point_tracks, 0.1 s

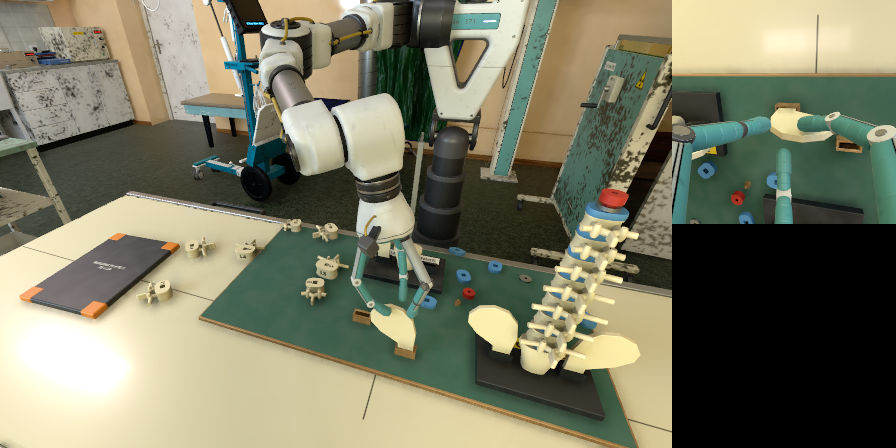R 106 135 542, 22 87 44, -61 -23 76, 30, tips 0 -21 200, 19 11 200, -18 10 199. Base. Camera 1253, -1 -86 -52
0: (388.1, 243.4, 0.489)
1: (411.0, 311.1, 0.523)
2: (388.0, 298.3, 0.561)
3: (0.000, -0.021, 0.200)
4: (0.019, 0.011, 0.200)
5: (-0.018, 0.010, 0.199)
base: (0.000, 0.000, 0.000)

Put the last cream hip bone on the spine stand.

0: (387.3, 258.4, 0.504)
1: (409.3, 323.3, 0.538)
2: (387.1, 309.9, 0.577)
3: (0.000, -0.021, 0.199)
5: (-0.019, 0.010, 0.199)
